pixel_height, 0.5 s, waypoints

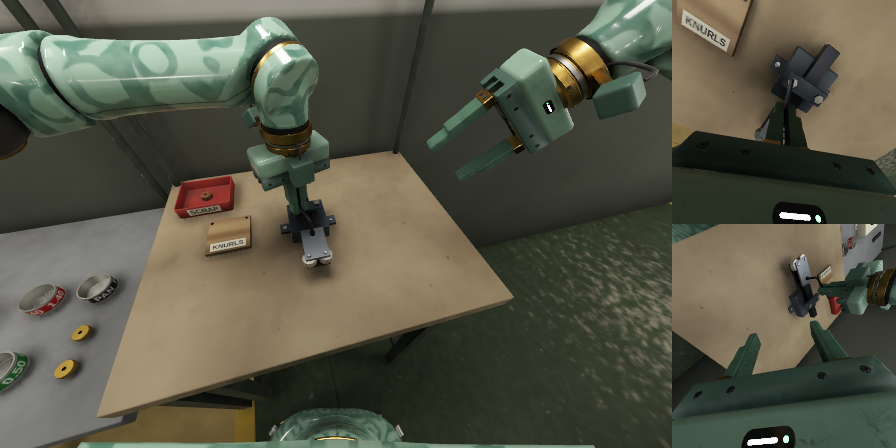R 171 188 288, -64 77 1, -77 -64 1, 70. L -69 291 292, -2 100 -2, 83 2 55, 4. Base. Camera 390, 0 76 65, 100 0 0

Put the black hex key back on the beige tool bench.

R428159202500499500487 L293204102502482499496 B500500499
